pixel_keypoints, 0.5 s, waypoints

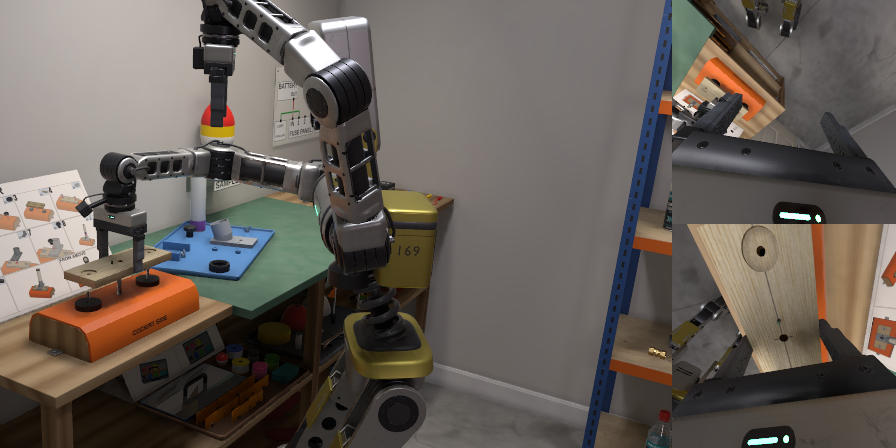R -470 82 1583, -7 96 28, -88 -19 44, 89. L -204 -190 1266, -7 96 28, 10 28 -95, 110. Base. Camera 696, 7 -96 -28

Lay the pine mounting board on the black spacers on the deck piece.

R285479502301566502268551500 L385231500 B500500500
